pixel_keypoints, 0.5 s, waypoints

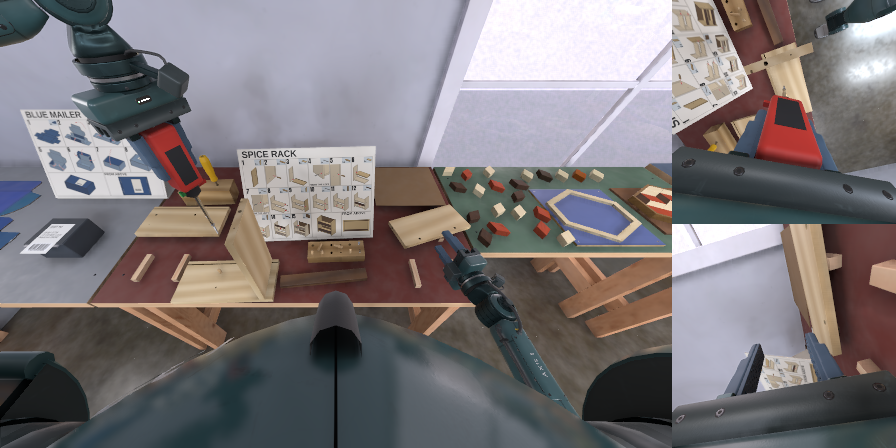R 306 52 638, -21 -67 71, -2 73 68, 52. L -273 -100 381, 0 67 74, -49 65 -58, 42. Base. Head 0 49. Camera 1403, 0 -66 -75

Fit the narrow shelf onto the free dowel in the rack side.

R609573598604500542589538607 L291291498326422506353399491 E500500
